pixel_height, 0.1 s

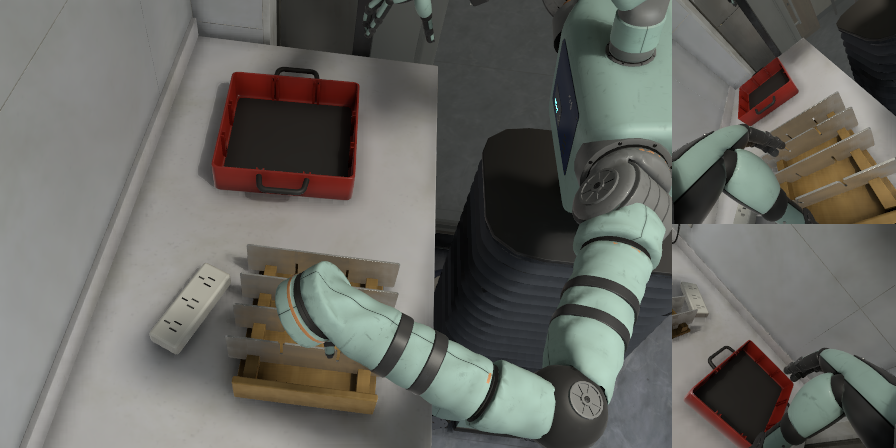R 145 627 839, 0 100 0, -100 0 10, 81, tips 13 -10 103, 18 89 104, 3 90 105. L 33 767 397, 11 99 -11, 19 -13 -97, 81, tips 13 10 103, 20 -89 104, 5 -89 105. Base. Camera 964, 5 81 59, 100 -7 0

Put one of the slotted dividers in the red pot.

R400033337500500500500 L313314198511526507500t500500500 B500500500
